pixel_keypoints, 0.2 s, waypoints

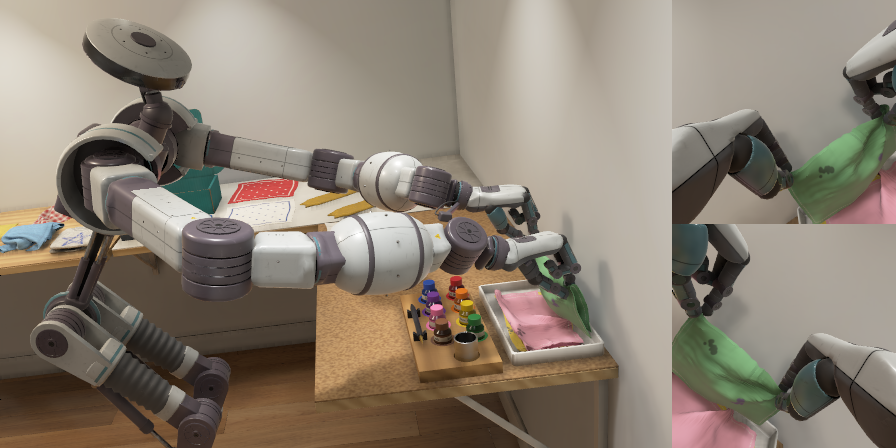R 450 121 1332, 63 72 29, 76 -64 -4, 0, tips 21 45 153, 25 65 155, 9 56 78. L 434 26 1507, 62 73 27, -78 56 28, 0, tips 21 -42 153, 26 -59 153, 9 -56 78. Base. Camera 759, -13 -93 -34

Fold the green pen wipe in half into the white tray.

R695525500724596500732586500t501510497i501492497m500500500 L663457500690520500698513500t502486496i502512496m500501500 B499500500
